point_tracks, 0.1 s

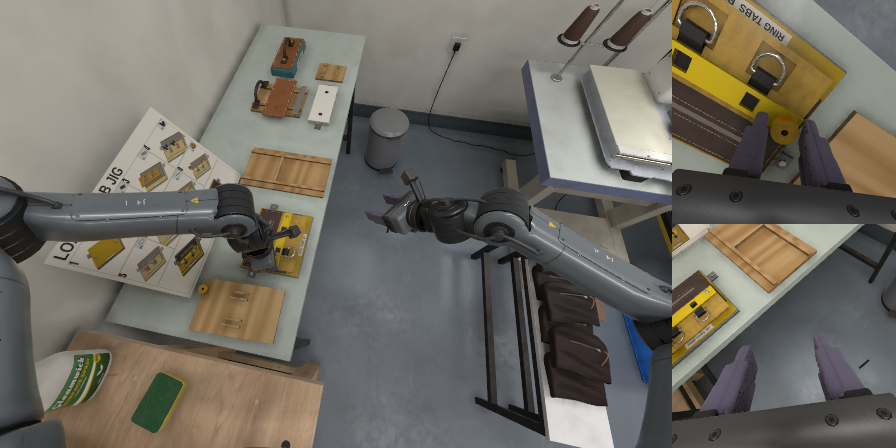R 112 -44 646, -49 -18 85, 72 -63 28, 58. L -179 104 705, 0 41 91, 22 89 -40, 33. Base. Camera 1553, 0 -41 -91
0: (414.3, 212.7, 0.544)
1: (368.4, 215.4, 0.635)
2: (388.8, 196.9, 0.657)
10: (258.8, 246.1, 0.595)
11: (271.9, 269.2, 0.694)
12: (269.7, 251.2, 0.715)
base: (0.000, 0.000, 0.000)

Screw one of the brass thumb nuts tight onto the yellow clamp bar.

0: (414.2, 212.8, 0.544)
1: (368.3, 215.5, 0.635)
2: (388.8, 197.0, 0.657)
10: (258.9, 246.3, 0.595)
11: (276.5, 267.1, 0.697)
12: (265.3, 253.4, 0.713)
